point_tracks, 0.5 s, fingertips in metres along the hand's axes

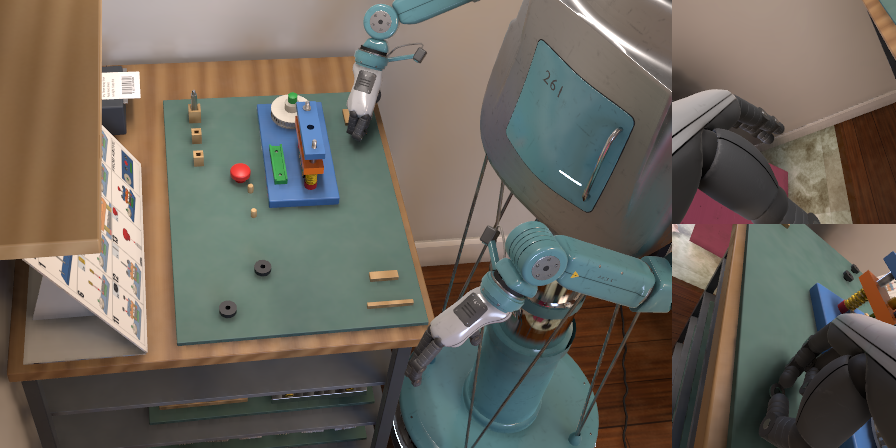R 49 -179 1891, -8 64 76, -35 70 -63, 3, tips 18 34 106, 19 59 108, 6 44 69. L 161 195 1414, -8 65 76, 83 -37 41, 96, tips 15 12 123, 21 -106 124, 4 -106 125. Base. Camera 2105, 8 -65 -76
0: (366.2, 86.5, 1.800)
1: (361.7, 128.6, 1.898)
2: (358.0, 135.9, 1.884)
3 thumb: (0.018, 0.034, 0.106)
4 index: (0.019, 0.059, 0.108)
5 middle: (0.006, 0.044, 0.069)
10: (458.3, 307.9, 1.323)
11: (474.2, 338.4, 1.437)
12: (412.4, 372.3, 1.390)
13 thumb: (0.015, 0.012, 0.123)
14 index: (0.021, -0.106, 0.124)
15 middle: (0.004, -0.106, 0.125)
base: (0.000, 0.000, 0.000)

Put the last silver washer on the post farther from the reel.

0: (363.8, 64.7, 1.734)
1: (358.6, 109.7, 1.832)
2: (355.8, 116.5, 1.819)
3 thumb: (0.018, 0.037, 0.104)
4 index: (0.019, 0.055, 0.106)
5 middle: (0.006, 0.044, 0.065)
10: (458.4, 308.0, 1.323)
11: (474.3, 338.6, 1.437)
12: (412.5, 372.4, 1.390)
